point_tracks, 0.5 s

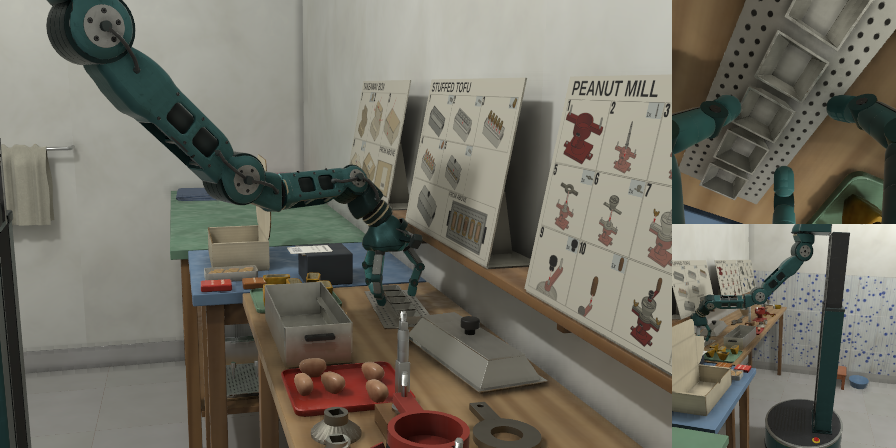R 110 140 1505, 7 98 19, -99 9 -10, 76, tips 0 -46 153, 40 23 153, -40 23 153. Base. Camera 1259, 0 -98 -19
0: (384.9, 234.2, 1.482)
1: (410.8, 288.4, 1.510)
2: (365.4, 293.0, 1.501)
3: (0.000, -0.046, 0.153)
4: (0.040, 0.023, 0.153)
5: (-0.040, 0.023, 0.153)
base: (0.000, 0.000, 0.000)

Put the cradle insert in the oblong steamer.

0: (389.4, 242.5, 1.487)
1: (415.2, 296.3, 1.515)
2: (369.7, 300.9, 1.507)
